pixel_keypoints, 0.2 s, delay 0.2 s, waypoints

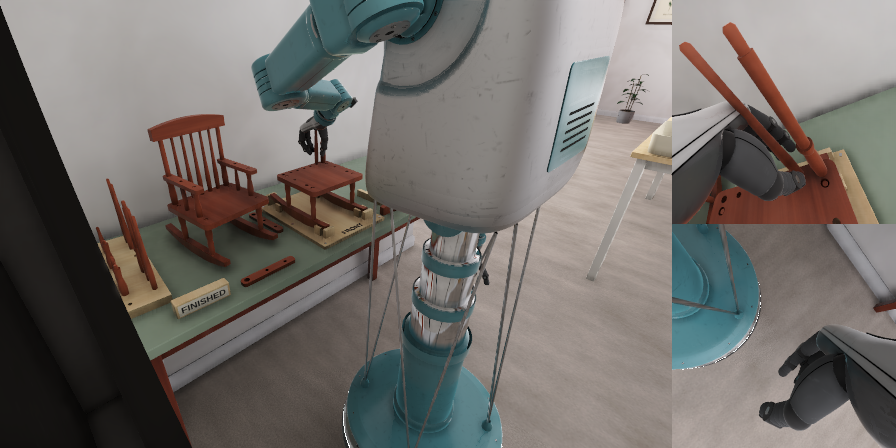R 450 187 1136, 50 87 -2, -56 34 76, 24, tips 15 19 124, 16 74 126, 6 43 74. L -61 -233 1140, 11 74 67, 85 28 -44, 26, tips 15 -27 124, 24 -68 125, 6 -68 125. Base. Camera 1260, 0 -87 -49

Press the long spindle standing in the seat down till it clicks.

R621537500647583497633589503t500500501i500500500m500500501 L470328482481384485472381482t500500500i500501500m500501500 B500500500
